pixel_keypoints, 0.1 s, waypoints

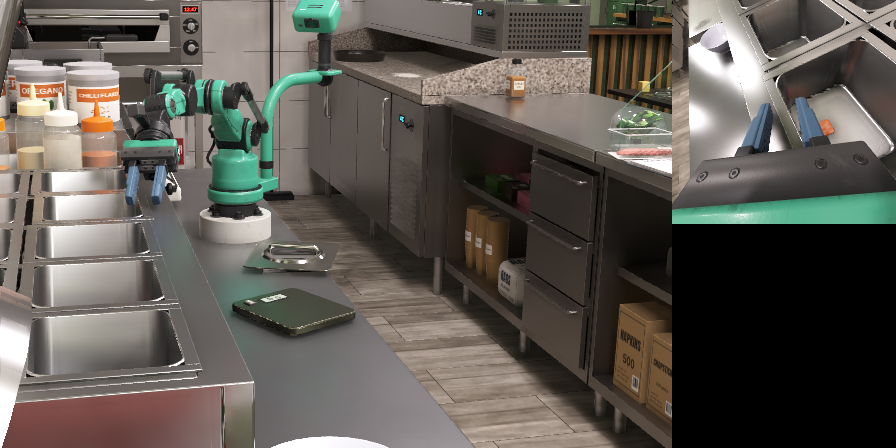R -270 -41 1472, -1 75 -66, -100 2 4, 26. Camera 543, 2 -97 -24

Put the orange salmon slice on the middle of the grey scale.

R319371501324460501292461501
